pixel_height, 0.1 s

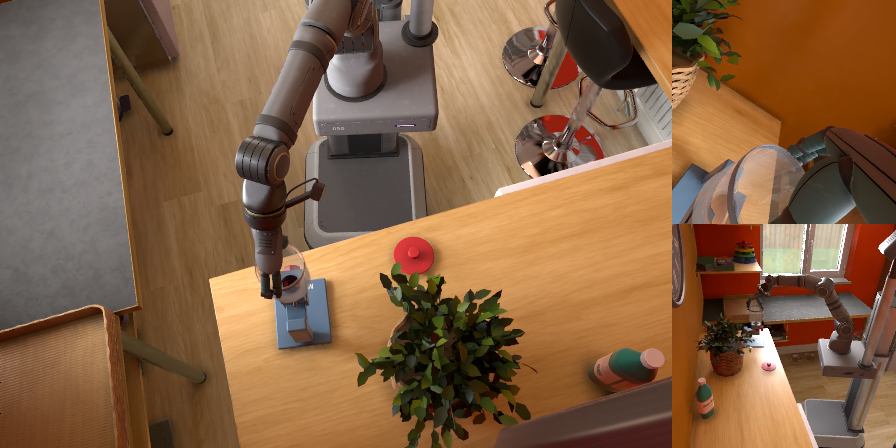R -165 864 299, -2 100 4, -14 4 -99, 79, tips 13 -11 103, 17 82 106, 3 80 105. Camera 1124, -7 91 40, 100 8 0

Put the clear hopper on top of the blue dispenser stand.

R279268258499500500485t499512502i499486502m500488499
